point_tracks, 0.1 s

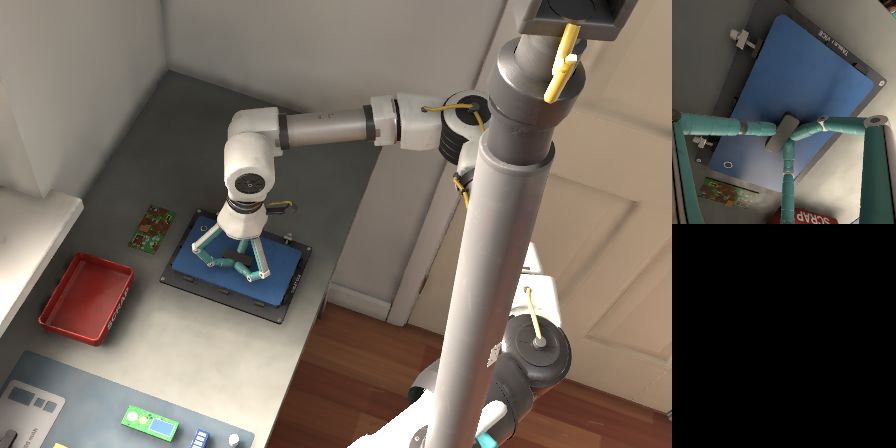R -186 83 1441, -17 59 78, -30 73 -62, 16, tips 0 -17 162, 6 11 164, -7 11 164. Camera 2037, 11 -55 -83
0: (240.0, 229.6, 1.347)
1: (238.6, 260.4, 1.452)
2: (231.4, 275.0, 1.430)
3: (0.000, -0.017, 0.162)
4: (0.006, 0.011, 0.164)
5: (-0.007, 0.011, 0.164)

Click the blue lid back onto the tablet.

0: (239.6, 229.0, 1.343)
1: (237.1, 263.4, 1.443)
2: (232.9, 271.9, 1.430)
3: (0.000, -0.008, 0.162)
4: (0.004, 0.002, 0.161)
5: (-0.004, 0.003, 0.161)
